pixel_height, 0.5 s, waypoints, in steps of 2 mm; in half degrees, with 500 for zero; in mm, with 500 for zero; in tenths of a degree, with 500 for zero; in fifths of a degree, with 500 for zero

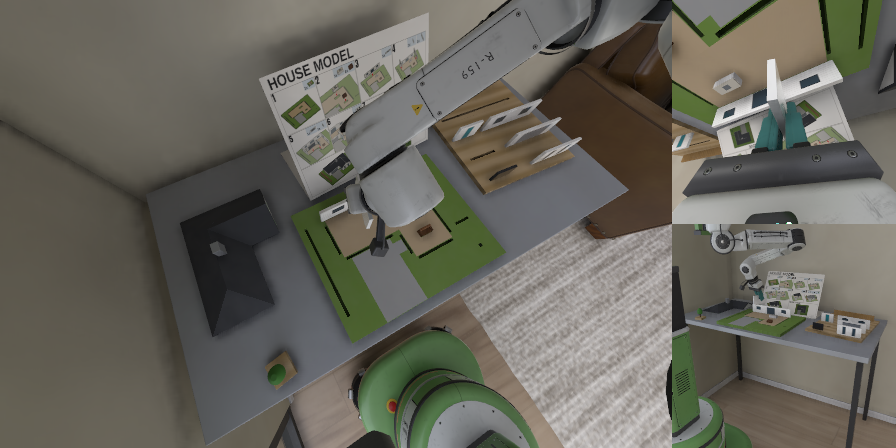R 58 438 231, -9 90 42, -98 0 -21, 11. Base. Head -29 69. Camera 1345, 0 93 36, 100 0 0

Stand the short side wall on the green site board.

R331227437500470500489 B500500500 E500500
